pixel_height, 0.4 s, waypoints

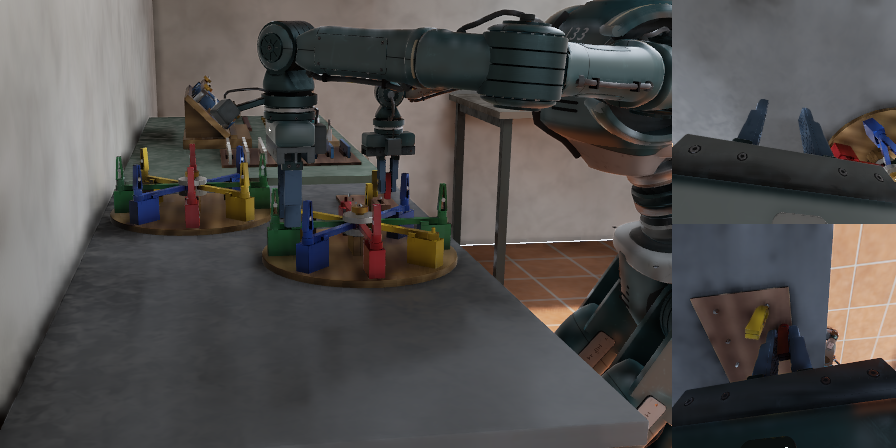R 116 390 1901, 0 100 0, 96 0 26, 14. L -58 256 1078, -1 100 0, -19 0 98, 40. Base. Camera 427, 0 24 97, 100 0 0

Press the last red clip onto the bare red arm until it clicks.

R386183042500500500486 L289212171 B500500500
